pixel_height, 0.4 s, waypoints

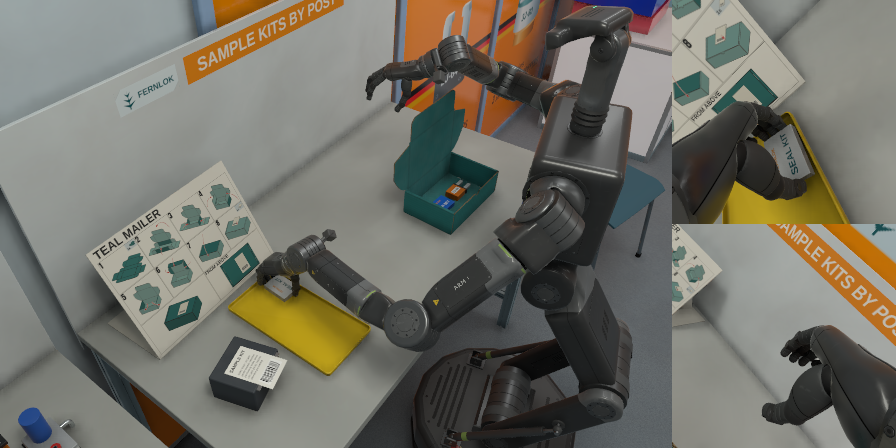R 116 785 1383, -36 93 7, -91 -37 20, 67, tips 15 6 124, 21 88 125, 4 88 125, -12 89 122, -27 90 109. L -157 1105 1014, -3 100 2, 76 3 -65, 69, tips 16 -6 125, 21 -90 126, 4 -90 125, -13 -91 122, -27 -87 109. Base. Camera 1125, -1 66 75, 100 2 0

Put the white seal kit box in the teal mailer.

R383100341500500500501t500500500i500499500m500500500r500500500l500500500 L281269072500500500485t500480499i500512500m500506500r500504500l500501500 B500500500
